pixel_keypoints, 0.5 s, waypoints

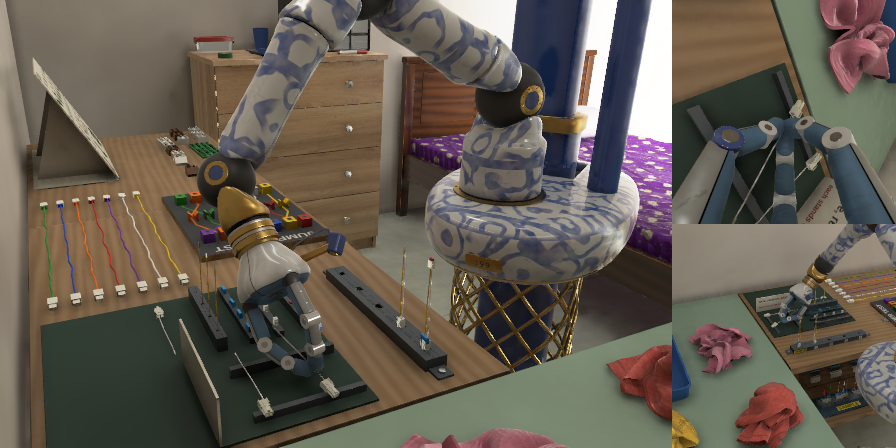R -30 160 700, 44 86 -27, -45 -5 -89, 0, tips 0 -7 146, 5 3 145, -6 5 147. Camera 430, 1 -93 -36

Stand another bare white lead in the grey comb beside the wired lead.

R432556495t500503499i499500500m504496497
